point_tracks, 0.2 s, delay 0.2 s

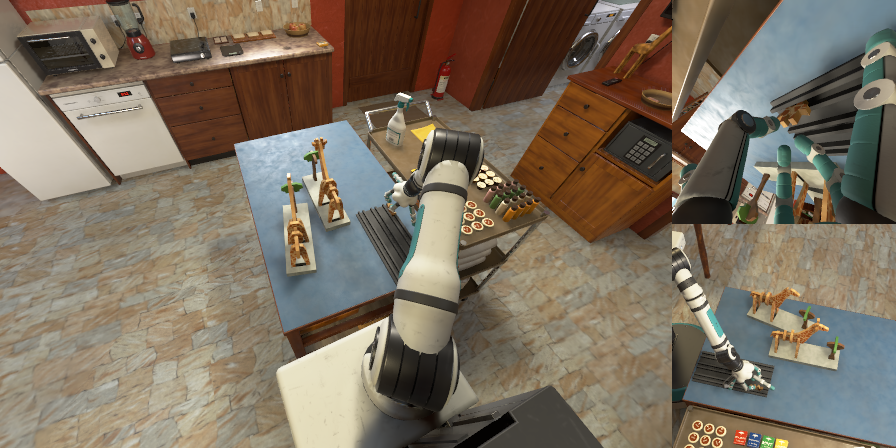R 247 -91 1151, -17 23 96, -93 29 -23, 28, tips 0 -22 147, 112 -36 129, 13 18 147, -13 18 147, -113 -37 129. Base. Camera 930, 0 -63 -78
0: (406.1, 191.6, 1.035)
1: (399.2, 199.7, 1.156)
2: (389.2, 202.7, 1.145)
3: (0.000, -0.022, 0.147)
4: (0.112, -0.036, 0.129)
5: (0.013, 0.018, 0.147)
6: (-0.013, 0.018, 0.147)
7: (-0.113, -0.037, 0.129)
base: (0.000, 0.000, 0.000)

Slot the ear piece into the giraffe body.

0: (405.5, 192.1, 1.036)
1: (398.7, 200.1, 1.157)
2: (388.7, 203.1, 1.146)
4: (0.113, -0.036, 0.129)
